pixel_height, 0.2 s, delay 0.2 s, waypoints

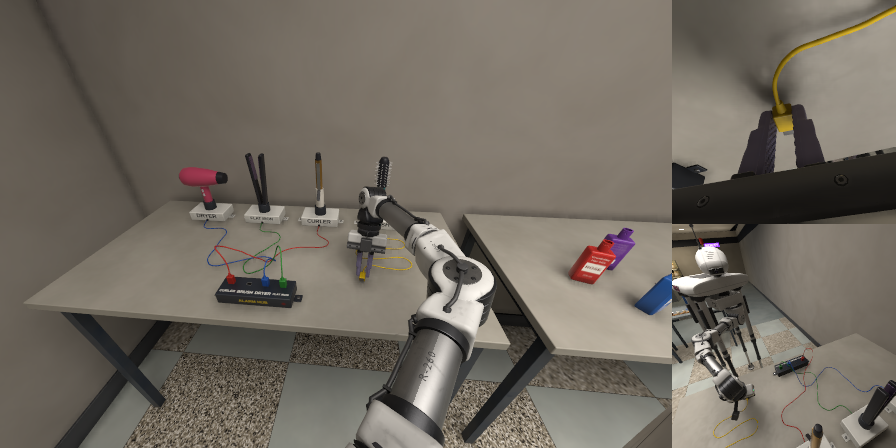R 82 520 529, -10 93 -36, 97 1 -23, 17. Base. Camera 551, 0 55 84, 100 0 0

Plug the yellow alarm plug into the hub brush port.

R343246142545497490483 B500500500
